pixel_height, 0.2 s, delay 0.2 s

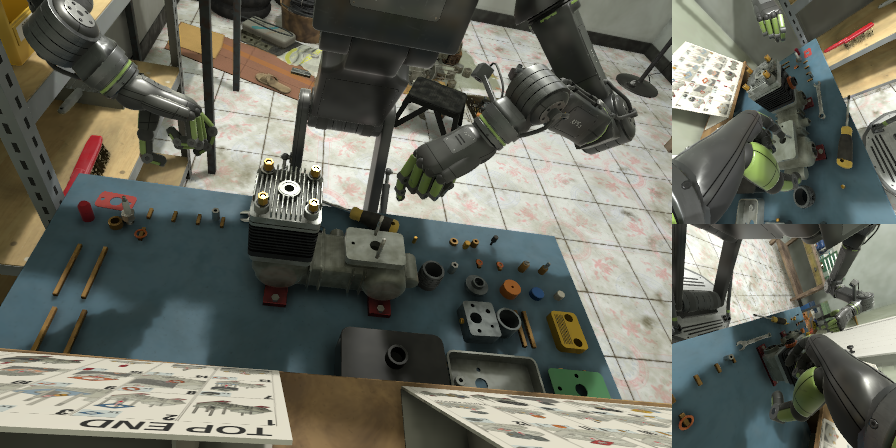R -153 482 520, 21 92 -33, 92 -7 39, 27, tips 16 15 112, 17 71 108, 7 44 74, -10 40 66, -21 39 59. L 232 480 519, 0 100 0, 95 0 30, 39, tips 15 -10 124, 15 -84 125, 7 -43 74, -10 -40 66, -21 -39 60. Base. Camera 662, 13 74 66, 98 -18 0

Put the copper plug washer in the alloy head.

R152190106523515513483t501515493i502487495m500500498r500500498l500500498 L421191182t500501501i500500500m500500499r500500499l500500500 B500500500
